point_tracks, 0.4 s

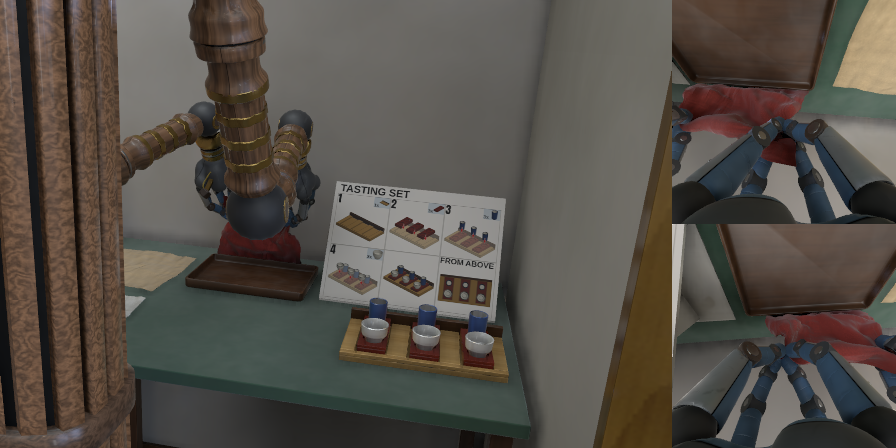R -115 -11 1650, -8 75 66, -53 -59 61, 0, tips 0 -9 178, 13 4 179, -4 10 178, -13 0 180. L -281 -32 1677, 10 77 63, -79 45 -41, 0, tips 0 8 179, 10 1 183, -1 -11 180, -10 -1 181. Base. Camera 617, 6 -96 -28
0: (292.4, 182.0, 1.571)
1: (292.7, 220.9, 1.644)
2: (289.0, 216.4, 1.656)
3: (0.000, -0.009, 0.178)
4: (0.013, 0.004, 0.179)
5: (-0.004, 0.010, 0.178)
6: (-0.013, 0.000, 0.180)
10: (218.8, 173.9, 1.601)
11: (225.6, 212.6, 1.673)
12: (232.1, 209.3, 1.681)
13: (0.000, 0.008, 0.179)
14: (0.010, 0.001, 0.183)
15: (-0.001, -0.011, 0.180)
16: (-0.010, -0.001, 0.181)
base: (0.000, 0.000, 0.000)

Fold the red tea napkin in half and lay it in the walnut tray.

0: (290.1, 188.4, 1.553)
1: (289.1, 230.0, 1.616)
2: (285.3, 225.7, 1.629)
3: (0.000, 0.019, 0.159)
4: (-0.026, 0.000, 0.148)
5: (0.000, -0.027, 0.148)
6: (0.030, 0.000, 0.147)
10: (215.6, 180.1, 1.583)
11: (221.1, 221.6, 1.645)
12: (227.8, 218.6, 1.654)
13: (0.000, -0.020, 0.158)
14: (-0.039, 0.000, 0.145)
15: (0.000, 0.031, 0.146)
16: (0.034, 0.000, 0.144)
